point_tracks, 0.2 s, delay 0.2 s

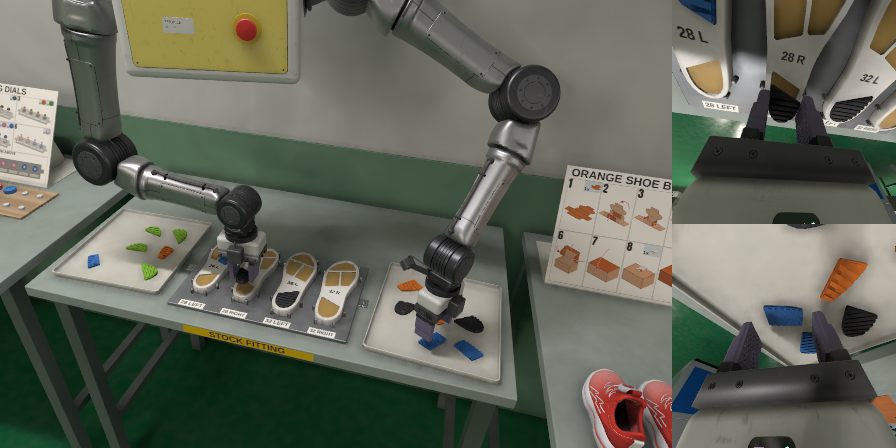R 206 209 987, -5 83 56, 69 -38 62, 64. L -209 108 1070, -5 83 56, 98 16 -15, 35. Base. Camera 767, 5 -83 -55
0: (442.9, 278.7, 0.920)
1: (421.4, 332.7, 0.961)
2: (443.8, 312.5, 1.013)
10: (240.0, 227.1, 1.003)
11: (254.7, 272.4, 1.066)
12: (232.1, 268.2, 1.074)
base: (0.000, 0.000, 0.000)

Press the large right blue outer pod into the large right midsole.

0: (442.6, 279.8, 0.921)
1: (421.4, 333.7, 0.962)
2: (443.7, 313.4, 1.014)
10: (239.9, 227.9, 1.003)
11: (252.3, 272.8, 1.067)
12: (234.3, 269.5, 1.073)
